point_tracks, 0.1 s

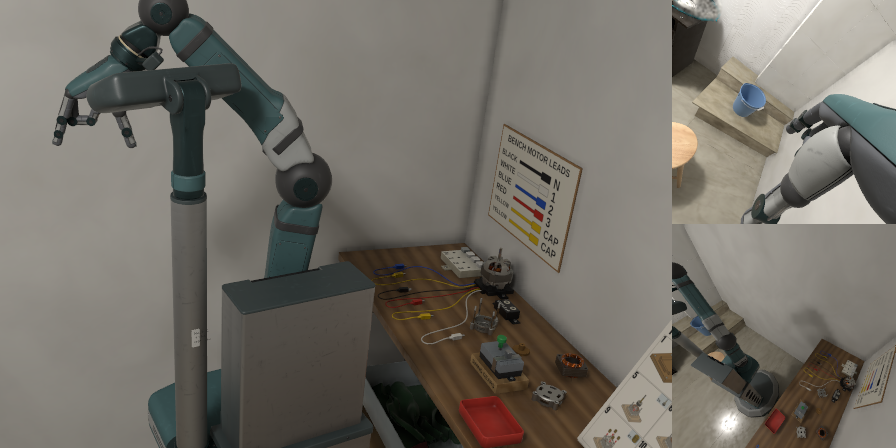R -391 -137 1159, -7 91 41, -99 -2 -14, 69, tips 15 -11 123, 16 104 124, 6 43 74. Base. Camera 943, 7 -91 -40
0: (88.1, 64.1, 1.110)
1: (121.5, 139.4, 1.165)
2: (64.1, 137.5, 1.153)
3: (0.015, -0.011, 0.123)
4: (0.016, 0.104, 0.124)
5: (0.006, 0.043, 0.074)
base: (0.000, 0.000, 0.000)

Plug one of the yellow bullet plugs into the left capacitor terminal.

0: (86.3, 63.0, 1.139)
1: (112.6, 136.2, 1.194)
2: (68.7, 133.3, 1.189)
3: (0.015, 0.003, 0.124)
4: (0.016, 0.091, 0.125)
5: (0.006, 0.044, 0.074)
